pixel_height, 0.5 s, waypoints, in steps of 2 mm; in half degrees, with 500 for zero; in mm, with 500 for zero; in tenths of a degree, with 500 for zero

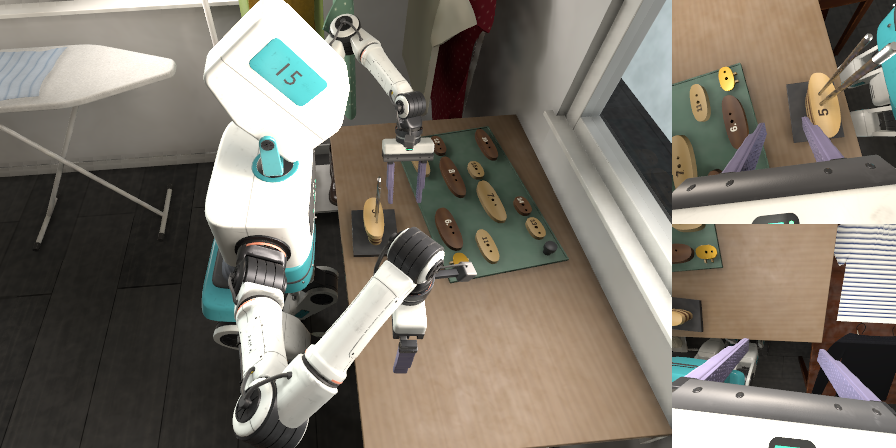R 100 774 326, 0 100 0, -2 0 -100, 128. L 173 951 789, 1 92 -39, -100 -1 -3, 67. Base. Camera 1866, -1 80 59, 100 2 0

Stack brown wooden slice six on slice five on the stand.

R397329546 L442212441500483499500 B500500500
